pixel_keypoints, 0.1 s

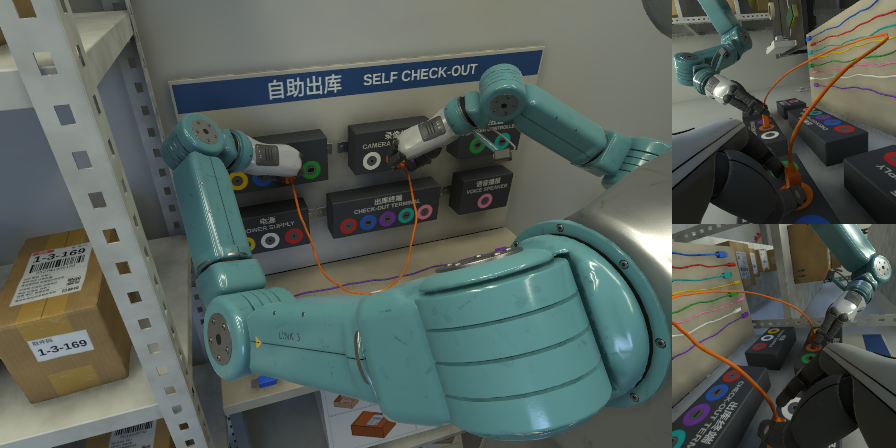R 130 -112 812, -17 31 93, -96 17 -23, 11, tips 19 30 124, 15 67 126, 6 45 69. L -94 -95 787, 1 6 100, -99 10 0, 0, tips 21 -39 122, 16 -62 126, 7 -45 63. Base. Camera 625, -2 -84 -54

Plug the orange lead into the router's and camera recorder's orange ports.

R588365505572411504558414504t497499501i500497500m500499505 L439403515444423513454421513t499472487i507536481m500500500 B500500500
